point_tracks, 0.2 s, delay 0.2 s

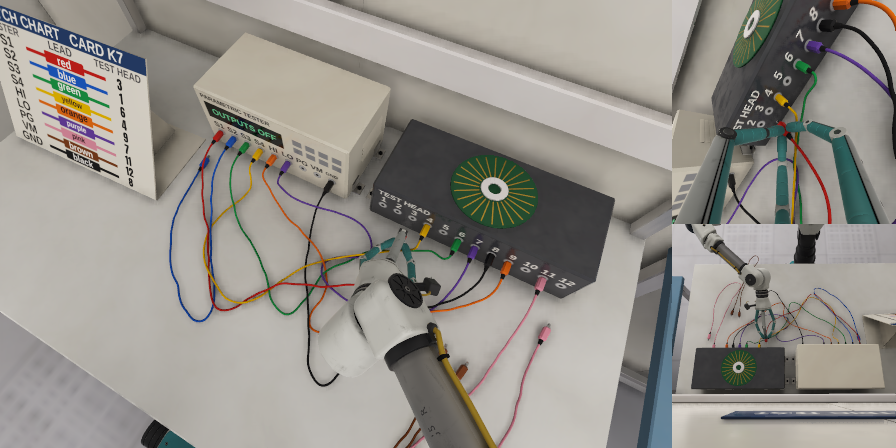R 123 37 728, 34 -36 87, -26 85 46, 6, tips 0 -6 197, 10 4 199, -11 2 200. Base. Camera 724, 0 -45 -89
0: (384.8, 271.8, 0.624)
1: (400.9, 236.7, 0.722)
2: (396.4, 247.7, 0.734)
3: (0.000, -0.006, 0.197)
4: (0.010, 0.004, 0.199)
5: (-0.011, 0.002, 0.200)
base: (0.000, 0.000, 0.000)

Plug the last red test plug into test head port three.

0: (379.9, 284.3, 0.614)
1: (395.9, 248.6, 0.715)
2: (392.5, 257.2, 0.724)
3: (0.000, -0.002, 0.196)
4: (-0.002, -0.001, 0.195)
5: (0.002, -0.002, 0.195)
